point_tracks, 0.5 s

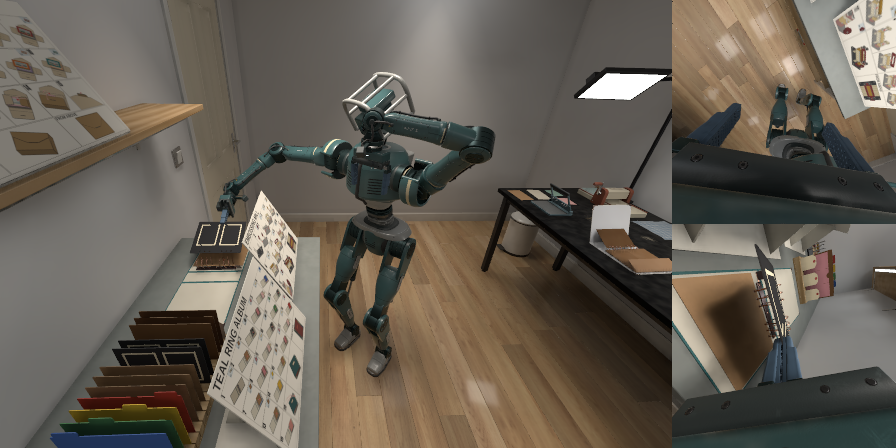R -513 -8 1369, 3 78 -63, 4 -63 -77, 0. L 108 -125 988, -2 87 50, -75 -34 57, 110. Base. Camera 1649, 2 -87 -50
0: (227.2, 201.8, 1.445)
1: (222.6, 222.6, 1.377)
2: (221.5, 219.7, 1.361)
10: (370.8, 148.4, 0.928)
11: (352.5, 179.5, 1.025)
12: (384.6, 190.3, 0.950)
base: (0.000, 0.000, 0.000)

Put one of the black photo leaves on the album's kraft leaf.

0: (227.1, 203.9, 1.447)
1: (222.9, 224.8, 1.379)
2: (221.7, 222.0, 1.363)
